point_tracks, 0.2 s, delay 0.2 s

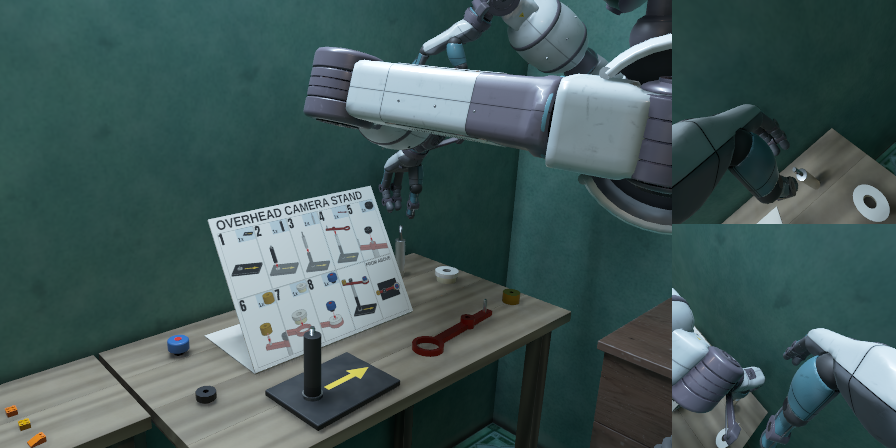R 243 -309 1489, -1 95 30, -86 -16 48, 119, tips 21 -14 152, 34 130 154, 9 130 155. L 164 -42 1573, 0 95 30, 48 26 -83, 50, tips 22 -23 153, 34 -93 155, 9 -93 155. Camera 627, 1 -95 -31
0: (441.3, 38.4, 1.452)
1: (466.5, 93.4, 1.456)
2: (411.0, 89.6, 1.523)
3: (0.021, -0.014, 0.152)
4: (0.034, 0.130, 0.154)
5: (0.009, 0.130, 0.155)
10: (402.7, 158.7, 1.538)
11: (409.3, 209.6, 1.544)
12: (393.3, 202.9, 1.603)
13: (0.022, -0.023, 0.153)
14: (0.034, -0.093, 0.155)
15: (0.009, -0.093, 0.155)

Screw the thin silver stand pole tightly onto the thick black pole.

0: (441.3, 38.4, 1.451)
1: (466.6, 93.5, 1.454)
2: (411.0, 89.7, 1.521)
5: (0.008, 0.130, 0.155)
10: (402.4, 165.4, 1.543)
11: (408.5, 216.1, 1.551)
12: (392.7, 208.9, 1.608)
